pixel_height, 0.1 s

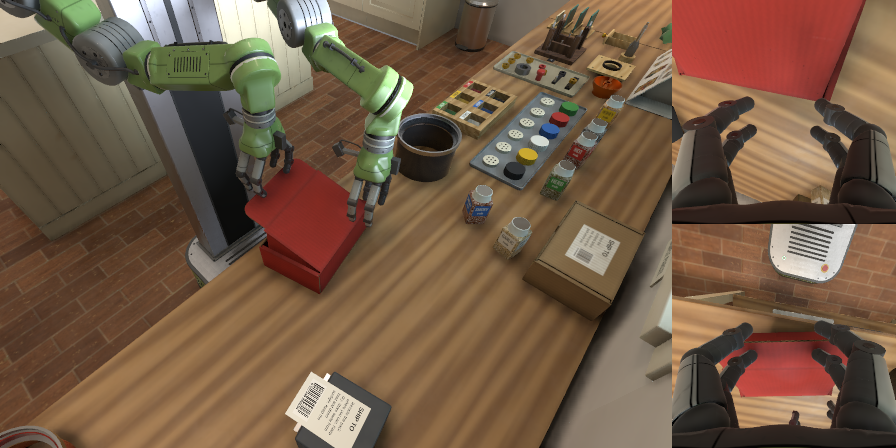R -150 567 605, -4 100 3, 51 0 86, 68, tips 18 -42 146, 18 42 147, -18 42 146, -18 -42 147. L 68 611 552, -8 98 -18, 40 19 90, 67, tips 19 42 146, 18 -41 147, -18 -42 147, -18 42 146. Base. Camera 727, 0 77 64, 100 0 0

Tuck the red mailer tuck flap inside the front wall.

R267176160500500500501t500501500i500500500m500500500r500500500 L372221091499512494501i500500500m500500500r500500500
